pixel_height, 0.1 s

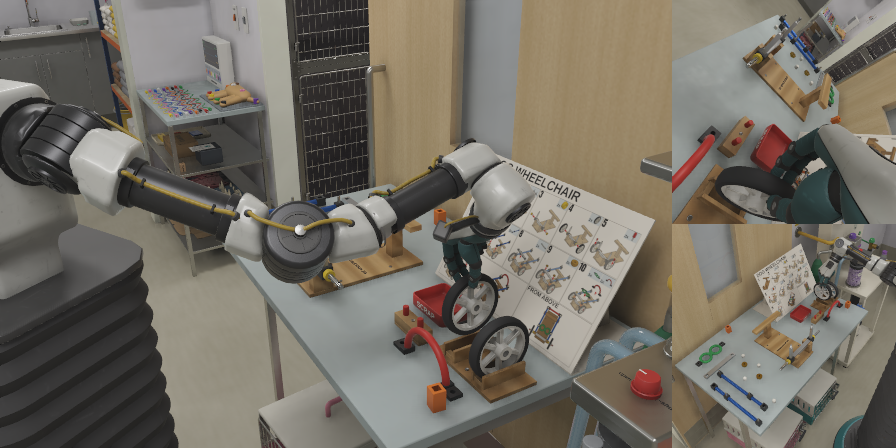R 201 565 977, 15 99 7, -44 0 90, 15, tips 14 31 125, 24 60 126, 6 61 125, -10 41 57, -22 41 52. Base. Camera 734, -2 42 91, 100 5 0

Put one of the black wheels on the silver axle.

R453264182495501498486t502520493i498487496m500492497r500502499l500501499 B500500500
